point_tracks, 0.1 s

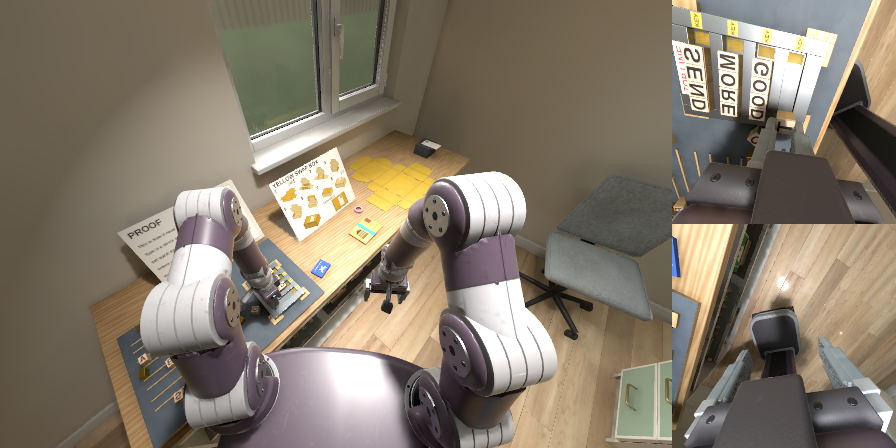R 147 228 701, 0 67 74, 100 6 -5, 94. L -226 272 790, 1 68 73, 72 51 -47, 24. Base. Camera 853, 0 -67 -74
0: (388.8, 277.2, 0.612)
1: (363.7, 294.7, 0.704)
2: (400.4, 297.3, 0.698)
10: (262.6, 283.8, 0.701)
11: (274.5, 304.3, 0.779)
12: (267.3, 296.0, 0.800)
base: (0.000, 0.000, 0.000)

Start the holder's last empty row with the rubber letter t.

0: (388.9, 277.3, 0.612)
1: (363.7, 294.7, 0.704)
2: (400.5, 297.4, 0.698)
10: (263.4, 286.1, 0.711)
11: (274.1, 304.9, 0.791)
12: (268.9, 298.8, 0.807)
